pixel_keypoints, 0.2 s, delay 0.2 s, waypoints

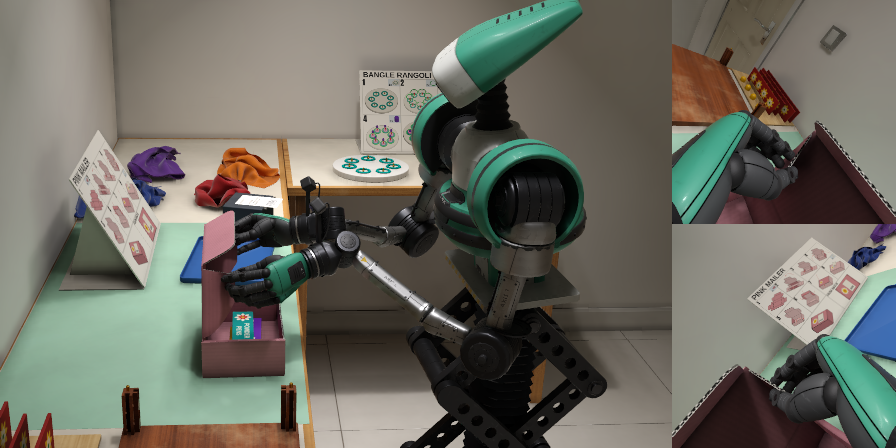R -223 35 1899, -83 40 -39, -52 -31 80, 0, tips 18 40 124, 24 54 126, 4 53 125, -13 59 120, -27 60 109. L -192 101 1719, -95 15 26, 19 -34 92, 6, tips 17 -38 124, 21 -61 128, 3 -59 126, -12 -59 121, -27 -51 109. Base. Camera 1688, 3 -94 -35

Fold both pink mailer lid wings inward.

R440491498393528496389523496t496520492i495482492m500492496r500500500l500500500 L456566502399575503395582507t500479491i498524491m502510496r500500500l500500500 B500500500
